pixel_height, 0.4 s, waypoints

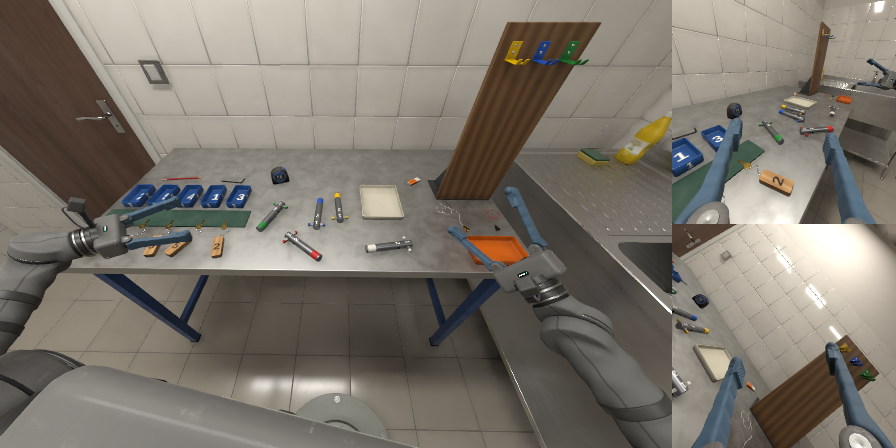R 316 336 357, -36 -25 90, 46 -89 -7, 124. L -409 413 420, 82 13 56, 55 9 -83, 124. Head 11 46. Camera 578, 0 72 69, 100 0 0

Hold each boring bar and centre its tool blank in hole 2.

R461195286552508444500 E500500
